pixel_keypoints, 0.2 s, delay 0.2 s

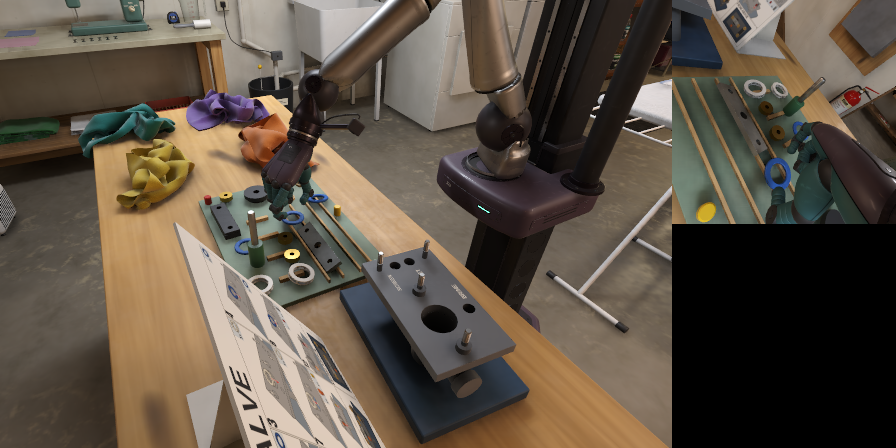R -84 -23 801, -1 80 59, -54 50 -68, 30, tips 16 16 107, 16 78 107, 6 44 74, -10 40 66, -22 39 59. Base. Camera 492, 1 -80 -59

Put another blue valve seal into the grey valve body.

R455416517466484517449504513t500500500i500500500m500500500r500500500l500500500 B500500500
